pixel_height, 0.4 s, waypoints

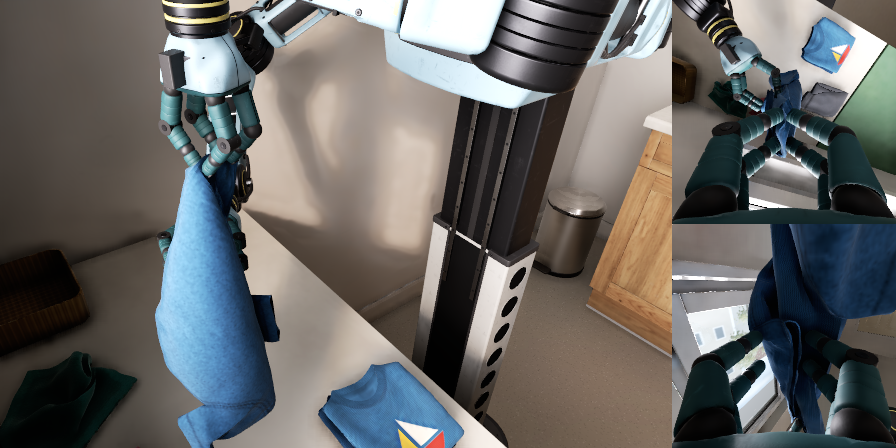R -168 420 506, 2 0 -100, 100 0 2, 43, tips 19 -30 131, 19 30 131, -19 29 131, -19 -30 131. L -125 253 497, 0 100 0, 87 0 -49, 0, tips 18 9 128, 19 -7 128, -19 -9 129, -19 7 128. Base. Camera 759, 1 56 83, 100 -3 0

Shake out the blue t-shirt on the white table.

R199270339500500500457t500527491i500462484m500462484r500538484 L215157506500500500500t501483491i500525484m500527483r500474483 B500500500
